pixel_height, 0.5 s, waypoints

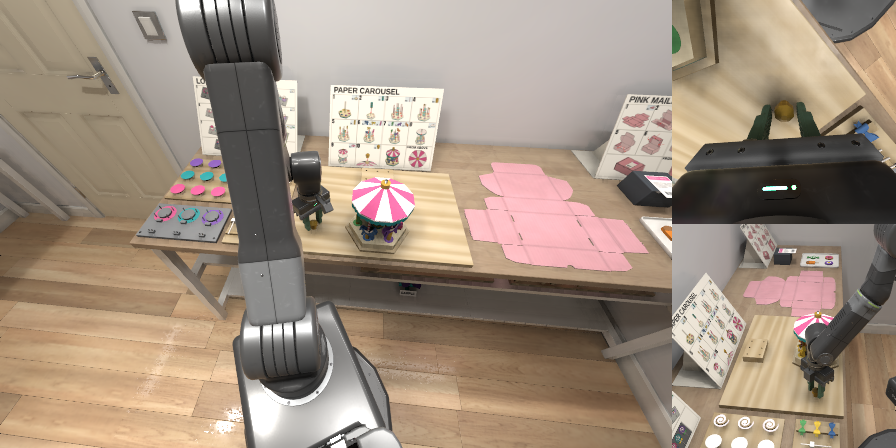R -73 643 538, 0 100 0, -75 0 -66, 36. Camera 685, 0 77 64, 100 0 0

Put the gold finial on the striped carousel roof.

R312219058500498500486
